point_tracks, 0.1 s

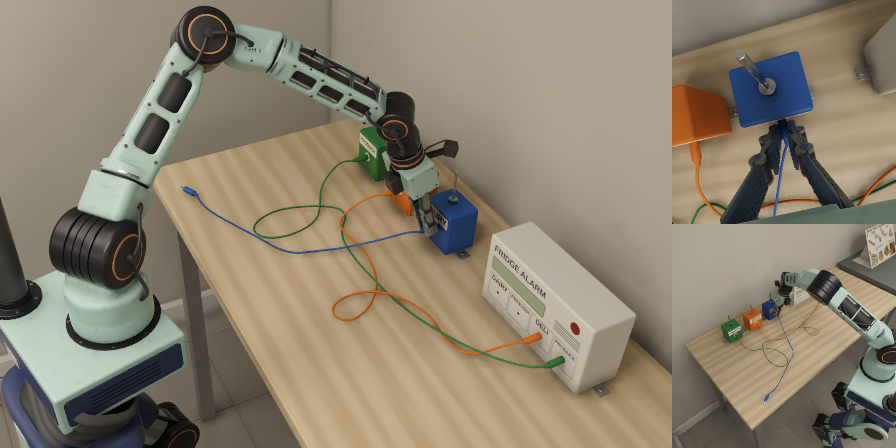R 179 -1 1595, 27 65 71, 46 56 -69, 12. Base. Camera 1052, 2 -78 -62
0: (413.4, 180.2, 1.510)
1: (421.4, 217.8, 1.605)
2: (430.1, 226.7, 1.584)
base: (0.000, 0.000, 0.000)

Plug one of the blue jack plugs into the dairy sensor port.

0: (411.3, 181.0, 1.507)
1: (422.2, 219.7, 1.599)
2: (427.6, 225.3, 1.585)
